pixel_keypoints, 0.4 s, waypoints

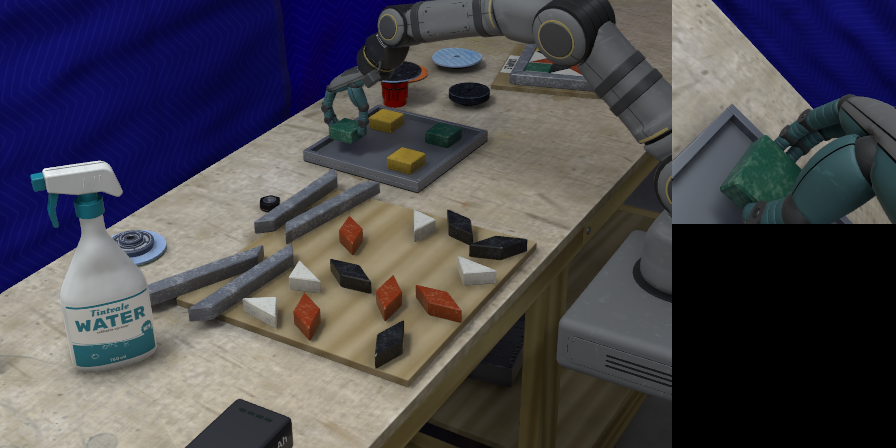R 18 -165 1817, 4 87 49, -81 -26 53, 41, tips 13 11 104, 20 65 105, 5 65 105. Base. Camera 802, -4 -87 -49

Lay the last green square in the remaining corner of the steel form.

R507268505522373507499364503t501518497i499490499m500490498 B500500500
